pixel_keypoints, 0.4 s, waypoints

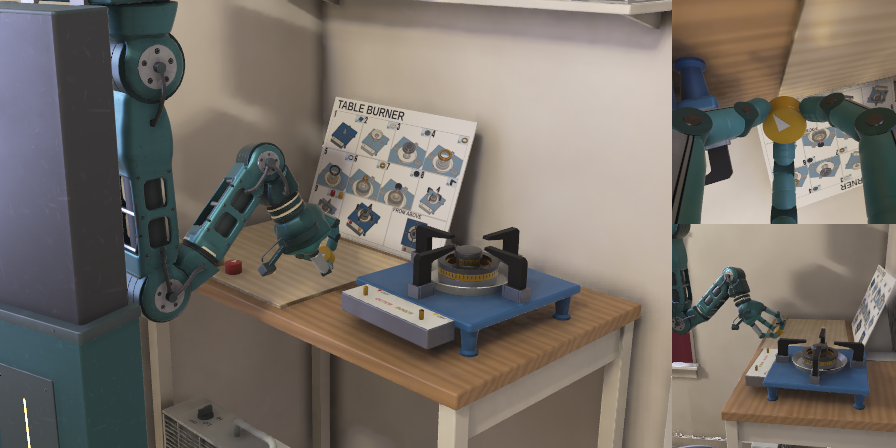R -23 56 1685, 33 43 84, -35 -77 53, 26, tips 0 -20 152, 19 11 152, -19 11 152. Base. Camera 646, 0 -96 -29

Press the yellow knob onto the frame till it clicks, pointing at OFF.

R463512488501552490502527482t500521489i475485485m525486485 B500500500
